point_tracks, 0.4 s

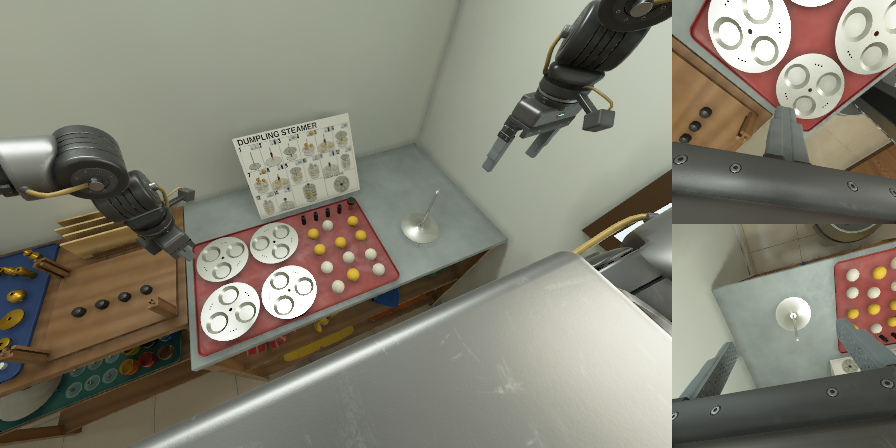R 369 -140 504, 0 58 81, -93 30 -22, 110. L -356 75 580, 0 59 81, 79 49 -36, 0. Base. Head -22 54. Camera 746, 0 -58 -81
0: (553.1, 99.2, 0.407)
1: (534.1, 149.2, 0.519)
2: (486.5, 164.2, 0.490)
10: (157.7, 225.2, 0.483)
11: (189.9, 256.2, 0.577)
12: (185.2, 251.7, 0.584)
base: (0.000, 0.000, 0.000)
head: (-0.382, 0.948)

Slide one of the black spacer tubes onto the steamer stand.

0: (553.1, 99.3, 0.407)
1: (534.1, 149.3, 0.519)
2: (486.5, 164.3, 0.490)
10: (143.9, 236.3, 0.502)
11: (178.1, 263.6, 0.597)
12: (171.3, 261.3, 0.601)
head: (-0.383, 0.948)
